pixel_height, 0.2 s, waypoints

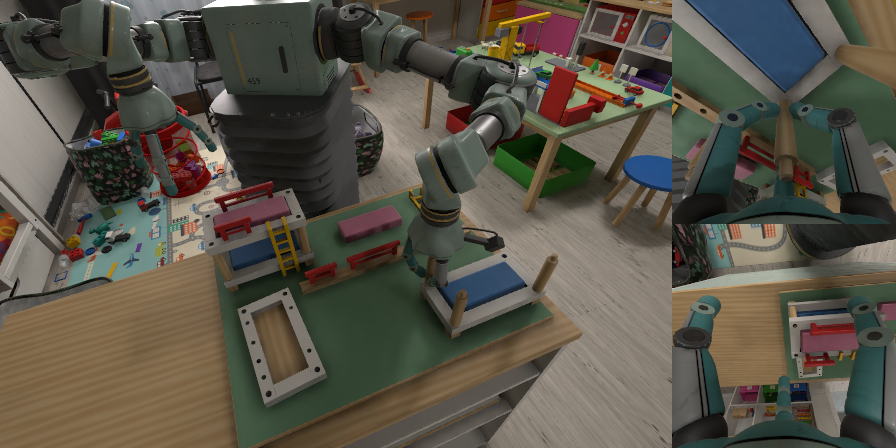R -352 344 559, 0 100 0, 97 0 -25, 142, tips 0 -82 147, 71 41 147, -71 41 147. L 126 527 395, 0 100 -1, 9 -1 -100, 13, tips 0 15 145, 12 -7 145, -12 -7 145. Base. Camera 611, -7 69 72, 100 10 0

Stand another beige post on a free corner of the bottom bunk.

R174163267500500500500 L429274082500500500487t500491495i487507493m513508492 B500500500
